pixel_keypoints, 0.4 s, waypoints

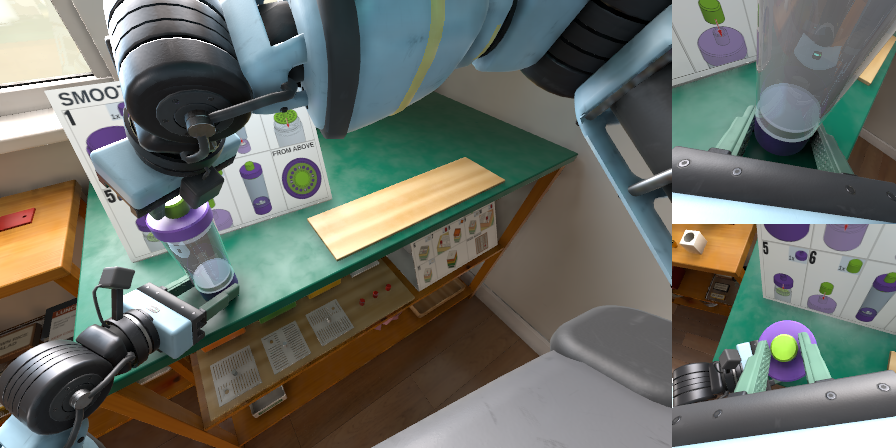R -202 -30 330, -52 32 79, 54 -59 60, 34. L -206 103 460, 40 -31 86, 90 31 -31, 61. Camera 1255, 0 -70 -71

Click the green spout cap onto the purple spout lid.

R342383500312485489360442510 L309655500403605494359572506
